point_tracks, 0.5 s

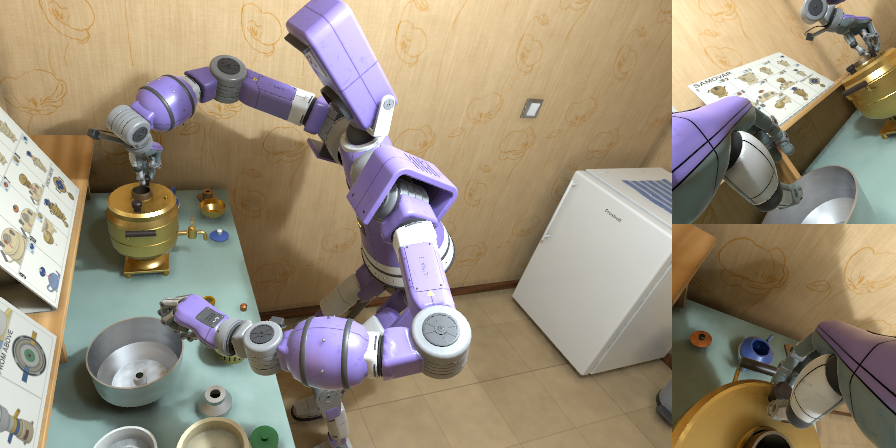R -506 -122 1222, -16 81 56, 2 -56 83, 17, tips 15 30 124, 23 62 125, 6 63 125, -10 42 56. L -308 195 897, -69 39 61, 58 80 14, 34, tips 15 -23 124, 24 -71 125, 6 -71 125, -10 -40 66. Base. Camera 909, 16 -81 -56
0: (140.4, 135.1, 1.155)
1: (141.3, 180.2, 1.207)
2: (146.3, 173.5, 1.238)
3: (0.015, 0.030, 0.124)
4: (0.023, 0.062, 0.125)
5: (0.006, 0.063, 0.125)
6: (-0.010, 0.042, 0.056)
10: (209.3, 306.3, 0.824)
11: (185.3, 334.2, 0.901)
12: (168.0, 312.9, 0.893)
13: (0.015, -0.023, 0.124)
14: (0.024, -0.071, 0.125)
15: (0.006, -0.071, 0.125)
16: (-0.010, -0.040, 0.066)
base: (0.000, 0.000, 0.000)

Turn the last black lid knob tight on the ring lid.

0: (140.6, 135.1, 1.155)
1: (141.6, 178.7, 1.213)
2: (146.5, 175.0, 1.232)
3: (0.015, 0.041, 0.122)
4: (0.023, 0.057, 0.124)
5: (0.006, 0.056, 0.124)
6: (-0.010, 0.043, 0.056)
10: (209.3, 305.8, 0.824)
11: (185.2, 333.8, 0.901)
12: (168.0, 312.5, 0.893)
15: (0.007, -0.072, 0.125)
